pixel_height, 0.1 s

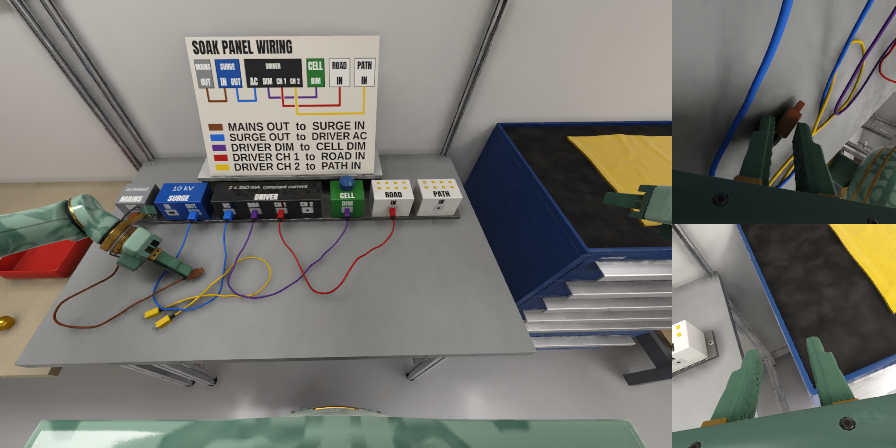R 487 328 304, 15 65 74, 98 0 -19, 40. L -342 540 288, 71 68 -19, 64 -73 -22, 18. Base. Head 0 52. Camera 563, 0 79 62, 100 0 0

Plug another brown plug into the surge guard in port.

R629200235 L182269023500500500510 B500500500
